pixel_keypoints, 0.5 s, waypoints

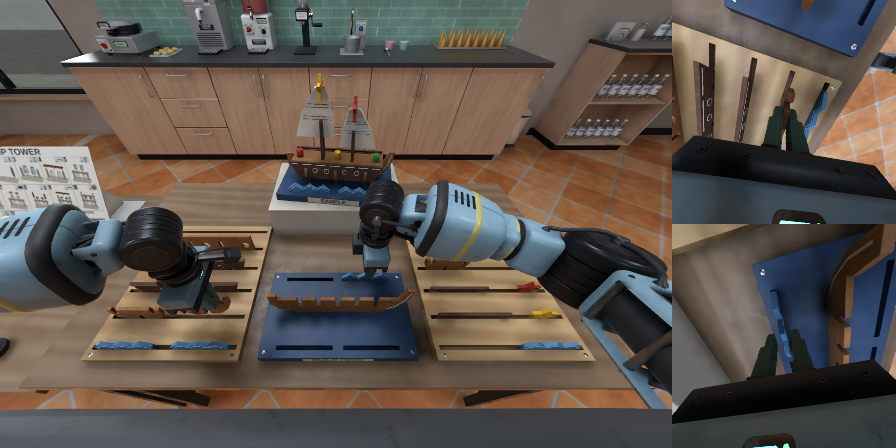R 79 108 560, -1 68 73, 0 73 -68, 20. L -263 163 485, 0 68 73, 8 73 -68, 7. Base. Head 0 47. Camera 546, 0 -68 -73

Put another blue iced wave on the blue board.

R606530370585568394589592388 L399522395420585421416576406 B500500500
